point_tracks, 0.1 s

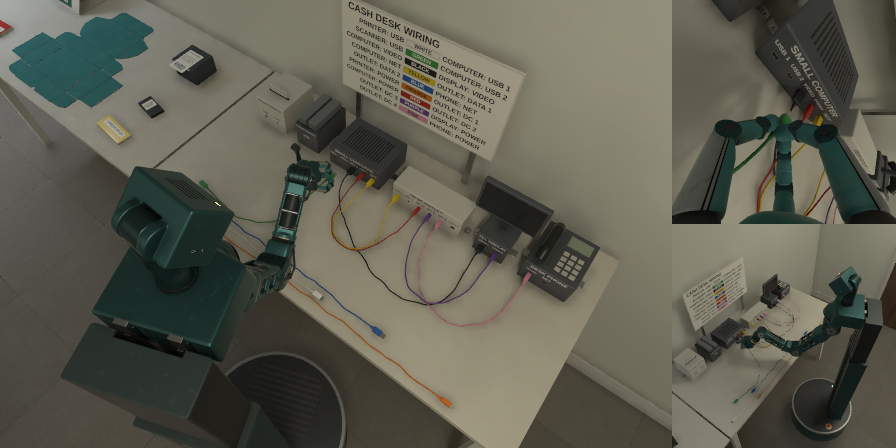R -23 -154 1523, 58 -6 81, 81 16 -57, 6, tips 0 -15 151, -3 -2 142, -13 8 151. Base. Camera 1292, -3 -53 -85
0: (303.7, 174.1, 1.426)
1: (324.4, 174.4, 1.531)
2: (331.0, 175.3, 1.516)
3: (0.000, -0.015, 0.151)
4: (-0.003, -0.002, 0.142)
5: (-0.013, 0.008, 0.151)
base: (0.000, 0.000, 0.000)

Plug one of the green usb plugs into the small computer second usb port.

0: (311.5, 171.1, 1.449)
1: (329.0, 169.6, 1.557)
2: (334.2, 169.6, 1.547)
3: (0.000, -0.001, 0.144)
4: (-0.004, -0.002, 0.141)
5: (0.005, -0.004, 0.140)
